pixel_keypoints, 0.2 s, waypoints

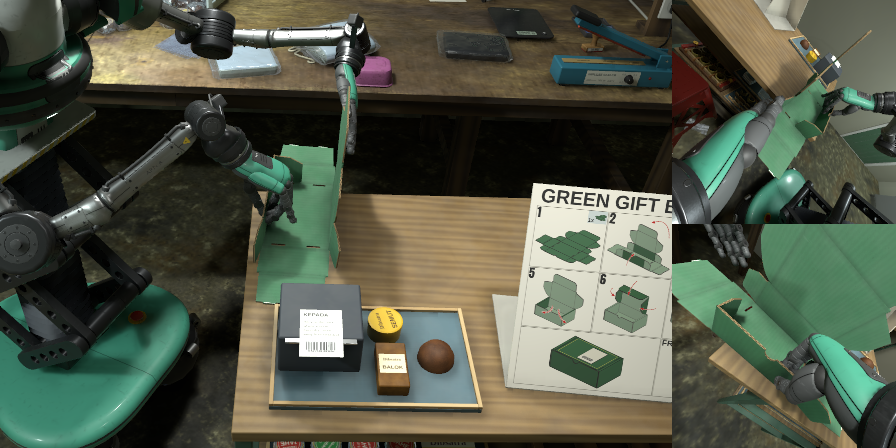R -122 -26 1243, -8 77 64, 99 -2 16, 0, tips 16 38 123, 21 50 126, 4 49 122, -12 46 121, -27 88 110. L -46 -223 1422, -80 56 -22, -60 -76 26, 29, tips 56 -104 74, 26 -143 97, 4 -153 102, -17 -145 97, -40 -123 85. Base. Camera 1639, 6 -77 -64

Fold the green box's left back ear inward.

R433404507425486506436486506t503528486i497479490m500496498r501497499l500501500 L526303490474337487486359487t500500500i500500501m500500500r500500500l500500500 B500500500
